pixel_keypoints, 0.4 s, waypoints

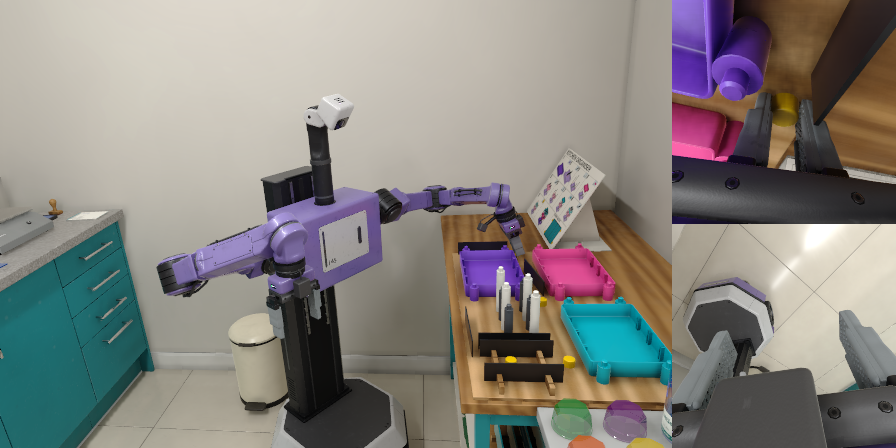R -86 218 1123, 9 94 34, -74 29 -61, 94. L 613 87 1692, 42 86 29, 5 -34 94, 24. Base. Camera 1550, -9 -94 -33

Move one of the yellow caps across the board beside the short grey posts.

L669471491679516484681520497
